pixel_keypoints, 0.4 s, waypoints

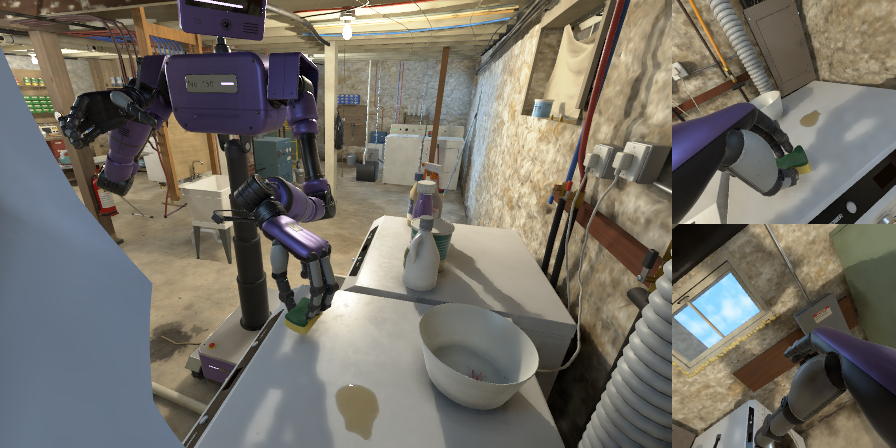R -672 -304 912, 63 61 -49, -74 28 -61, 168, tips 26 -19 216, 37 182 218, 7 183 219, -22 184 213, -49 181 180. L -84 212 770, 7 99 9, -89 2 46, 37, tips 27 -49 217, 41 -112 219, 11 -114 219, -17 -71 102, -38 -72 93. Camera 1585, 1 -92 -38

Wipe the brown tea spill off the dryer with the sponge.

R269325500314346501240353500t500500500i500500500r500500500l500500500 L470583387467658382485660390t499499500i500501500m499502500r500498500l501500501
